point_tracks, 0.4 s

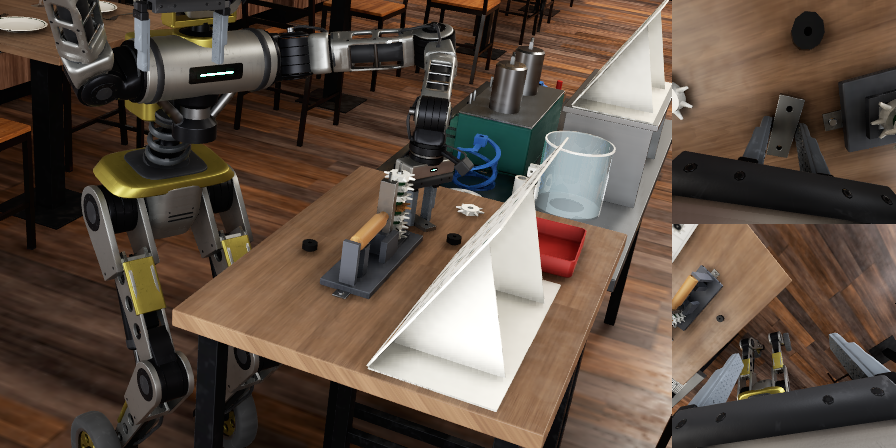R -224 -241 1351, -10 90 42, -80 18 -58, 110. L 157 -14 1789, -10 90 42, -80 18 -58, 32. Base. Camera 741, 10 -90 -42
0: (182.9, -26.6, 1.300)
1: (219.4, 53.6, 1.389)
2: (139.6, 61.0, 1.314)
10: (425.2, 157.7, 1.739)
11: (406.5, 218.3, 1.774)
12: (426.5, 213.4, 1.804)
base: (0.000, 0.000, 0.000)

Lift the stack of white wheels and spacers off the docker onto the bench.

0: (183.0, -26.6, 1.300)
1: (219.5, 53.7, 1.388)
2: (139.7, 61.0, 1.314)
10: (425.8, 153.1, 1.735)
11: (404.3, 214.6, 1.766)
12: (429.8, 208.5, 1.804)
